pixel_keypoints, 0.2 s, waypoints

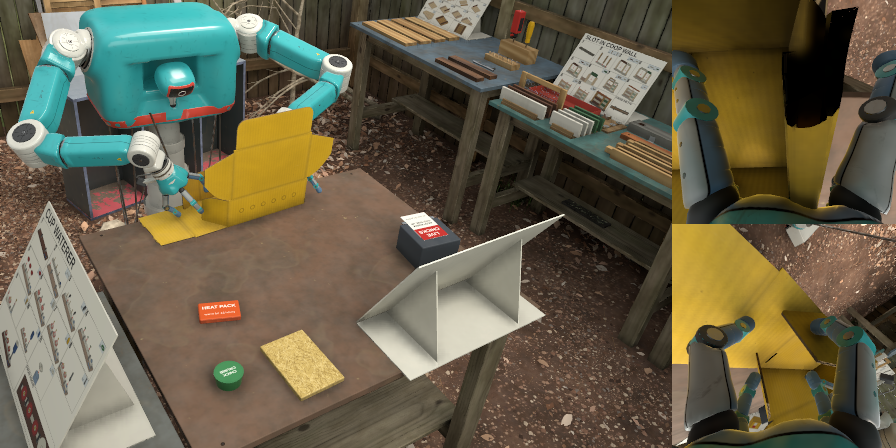R -387 -62 1656, 37 56 74, 72 -67 15, 83, tips 0 -49 123, 45 0 123, 0 48 123, -50 0 123. L -145 -104 1822, -9 84 53, 17 -51 84, 126, tips 0 96 107, 97 0 108, 0 -99 106, -96 0 108. Base. Camera 1706, 9 -83 -55

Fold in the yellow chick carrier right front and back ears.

R331426494343486494370450494t500501500i499500500m500501500r503500500 L452397504456433504443468505t500500500i509500483m500492486r499500499 B500500500
